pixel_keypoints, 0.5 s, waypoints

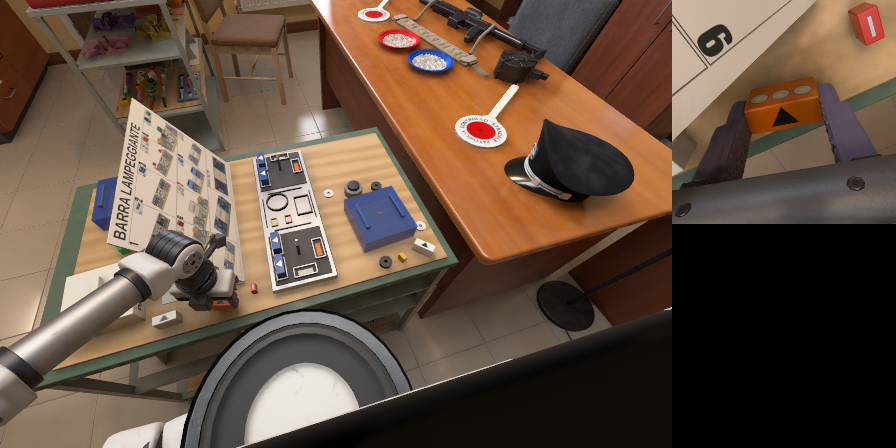R -256 175 640, 0 56 83, 100 -1 1, 49. Base. Camera 669, 0 -56 -83

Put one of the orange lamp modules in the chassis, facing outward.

R363533367373573395401580384 B500500500
